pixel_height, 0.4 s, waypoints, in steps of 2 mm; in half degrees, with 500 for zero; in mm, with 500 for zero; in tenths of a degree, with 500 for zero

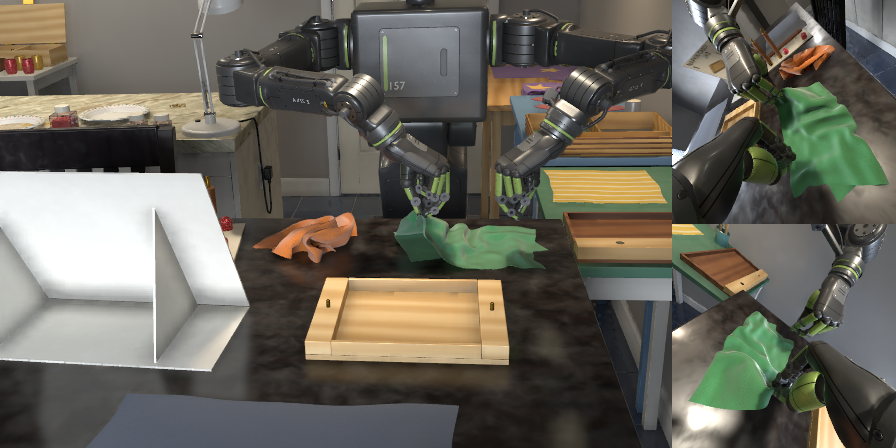R 131 479 1329, 0 100 0, 99 0 -12, 0, tips 14 38 124, 24 46 124, 5 47 123, -10 42 56, -22 42 51. L 283 483 1317, 1 100 -1, 99 0 14, 0, tips 15 -45 122, 24 -50 126, 5 -49 125, -10 -42 58, -21 -41 53. Base. Camera 1482, -2 35 94, 100 4 0

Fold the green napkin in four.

R426215496t505532484i494485492m499488493r500499501l500500500 L514218492500500500547t500531502i501473502m500472501r500502507l500501506 B500500500
